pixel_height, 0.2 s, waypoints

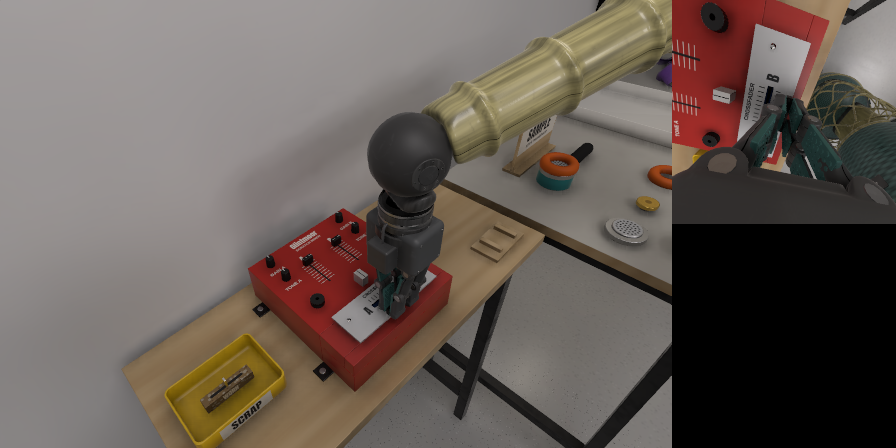R 63 461 371, 0 100 0, 68 0 -73, 7. Camera 564, -4 65 76, 100 6 0

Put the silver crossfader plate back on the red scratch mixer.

R398296100500500500493
